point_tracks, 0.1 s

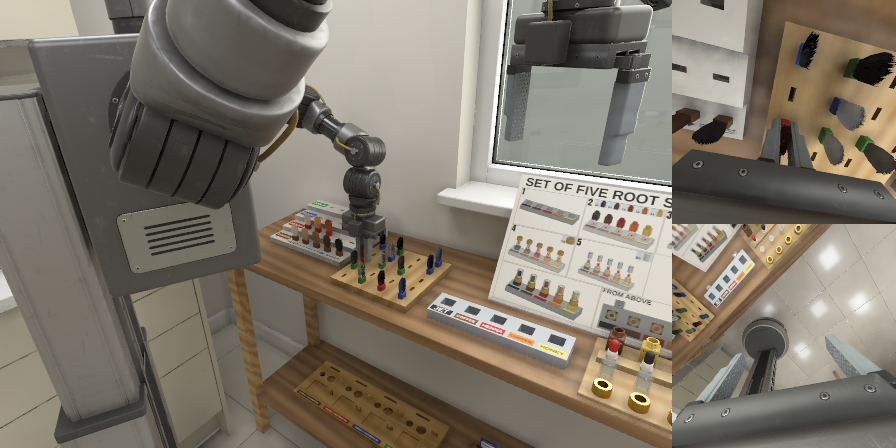R 232 -89 438, 6 91 41, 38 36 -85, 110. L 77 86 1133, 6 91 41, 76 23 -61, 11. Base. Camera 584, -6 -91 -41
0: (577.4, 10.2, 0.389)
1: (510.8, 128.1, 0.494)
2: (616.1, 151.7, 0.383)
10: (362.1, 214.1, 1.083)
11: (367.9, 256.4, 1.123)
12: (358.8, 253.3, 1.142)
base: (0.000, 0.000, 0.000)

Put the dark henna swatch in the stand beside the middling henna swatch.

0: (577.7, 10.3, 0.389)
1: (511.0, 128.1, 0.494)
2: (616.4, 151.9, 0.383)
10: (362.1, 212.2, 1.081)
11: (366.3, 254.1, 1.124)
12: (360.4, 252.1, 1.137)
